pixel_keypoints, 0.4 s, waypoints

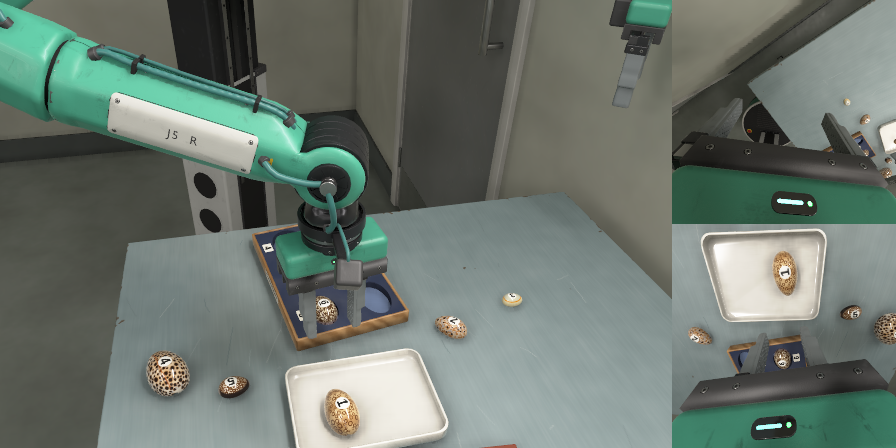R -4 111 666, 0 82 57, -94 20 -28, 43. L 414 -199 809, 0 82 58, -50 50 -71, 110. Camera 1412, 0 -82 -58

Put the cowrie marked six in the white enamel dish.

R484464625508571612463587615 L817157500783313500796268500
